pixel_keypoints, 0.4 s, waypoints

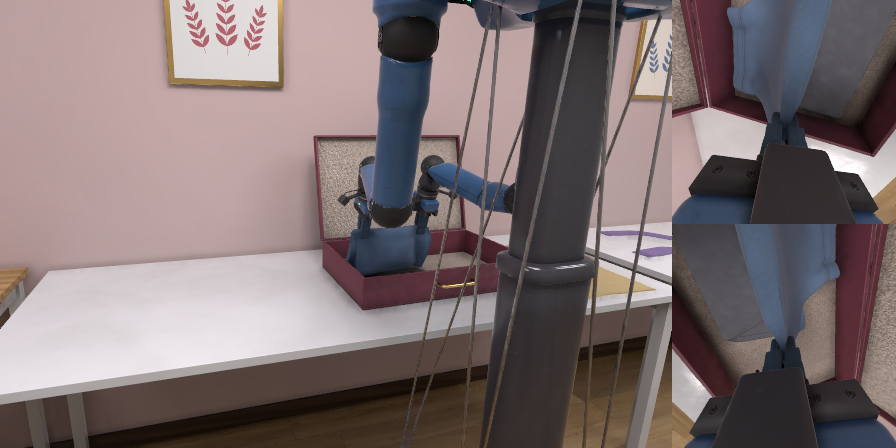R 279 18 1503, -10 87 47, -30 -48 82, 8. L 86 30 1440, -9 87 48, 29 49 -82, 12. Base. Camera 566, 2 -97 -25

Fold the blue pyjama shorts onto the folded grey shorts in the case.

R590459498584510500581505495 L530464498527516501525511496 B500500500
